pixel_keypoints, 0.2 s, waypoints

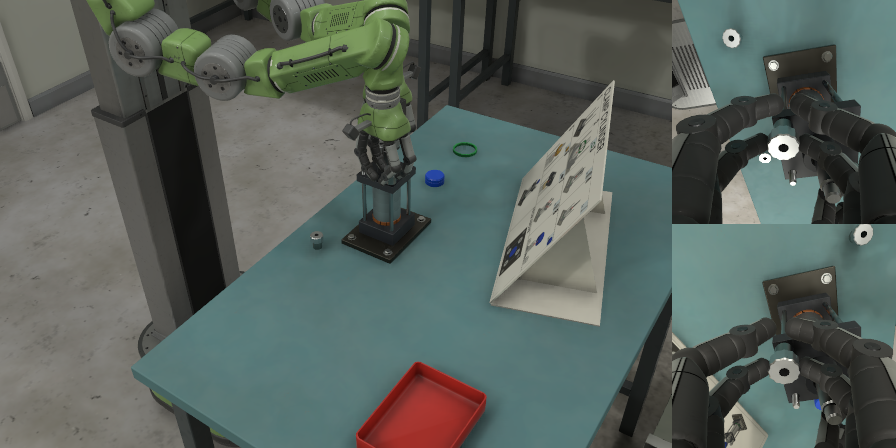R 90 -94 1345, 6 79 61, -69 -41 60, 6, tips 18 -13 144, 18 9 143, -18 18 146, -18 -19 146. L 102 -164 1435, 5 79 61, 68 42 -60, 4, tips 19 12 143, 18 -8 143, -18 -19 146, -18 19 146. Base. Camera 935, -5 -79 -61

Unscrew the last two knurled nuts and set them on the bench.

R550339497556426501545423494t500513494i500481491m500472487r500528487 L546292502550375505543373499t500488495i500517491m500528487r500472486 B500500500
